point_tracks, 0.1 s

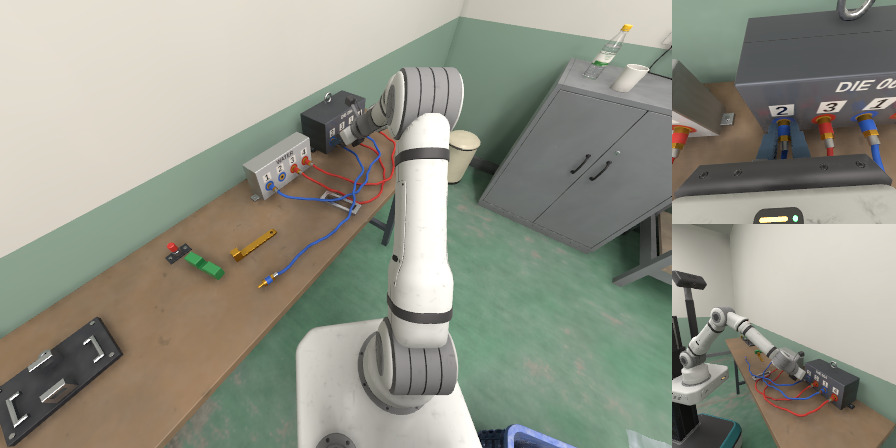R 0 -309 895, -59 4 81, 62 -63 48, 17. Base. Camera 561, 0 -62 -79
0: (356.2, 128.6, 0.798)
1: (332.0, 142.5, 0.886)
2: (338.1, 138.0, 0.903)
base: (0.000, 0.000, 0.000)

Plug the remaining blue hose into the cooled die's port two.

0: (356.7, 129.1, 0.798)
1: (333.7, 141.7, 0.890)
2: (337.0, 139.2, 0.899)
